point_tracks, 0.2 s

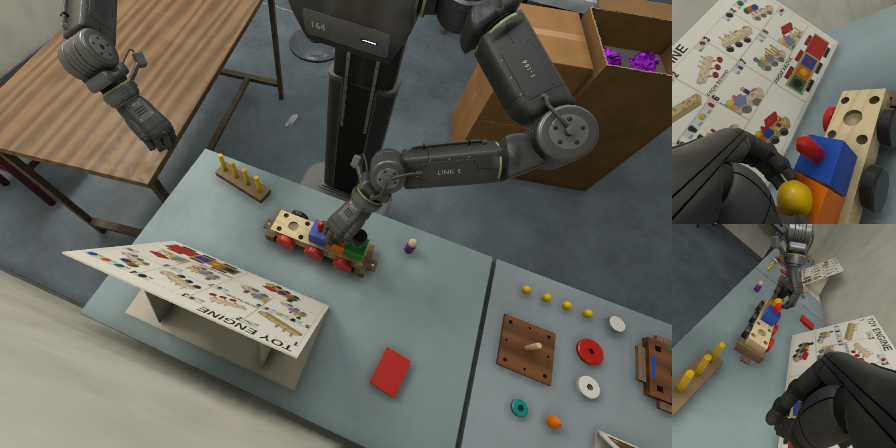R -359 -169 732, -6 46 89, 79 56 -24, 0, tips 9 39 101, 18 39 104, 6 37 57, -8 34 51, -18 33 46. L 7 22 770, -4 46 89, 79 -53 30, 29, tips 11 -17 104, 20 -58 106, 5 -58 106, -9 -36 47, -18 -35 43. Base. Camera 801, 6 -46 -89
0: (144.4, 101.7, 0.626)
1: (165.8, 142.4, 0.734)
2: (172.1, 147.1, 0.730)
3: (0.009, 0.039, 0.101)
4: (0.018, 0.039, 0.104)
5: (0.006, 0.037, 0.057)
6: (-0.008, 0.034, 0.051)
7: (-0.018, 0.033, 0.046)
10: (340.9, 206.2, 0.663)
11: (346.6, 227.1, 0.777)
12: (329.7, 238.5, 0.762)
13: (0.011, -0.017, 0.104)
14: (0.020, -0.058, 0.106)
15: (0.005, -0.058, 0.106)
16: (-0.009, -0.036, 0.047)
17: (-0.018, -0.035, 0.043)
base: (0.000, 0.000, 0.000)

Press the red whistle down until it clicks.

3: (0.010, 0.039, 0.101)
7: (-0.018, 0.034, 0.046)
10: (340.9, 206.2, 0.663)
11: (348.2, 226.0, 0.779)
12: (327.9, 239.7, 0.761)
13: (0.012, -0.013, 0.104)
14: (0.020, -0.064, 0.106)
15: (0.005, -0.064, 0.106)
16: (-0.009, -0.035, 0.050)
17: (-0.018, -0.033, 0.046)
